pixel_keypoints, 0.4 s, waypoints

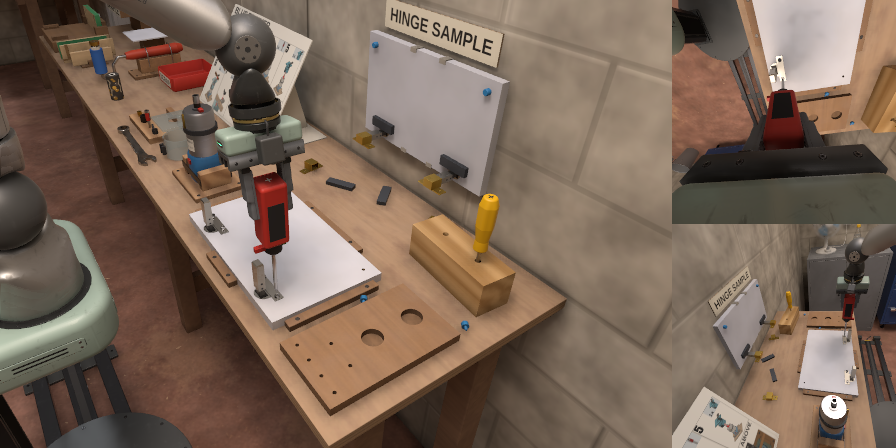R -96 -27 754, 8 89 45, 87 -29 41, 42. Camera 624, 1 -81 -58

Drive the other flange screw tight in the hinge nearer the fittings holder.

R421346497417473500450458495
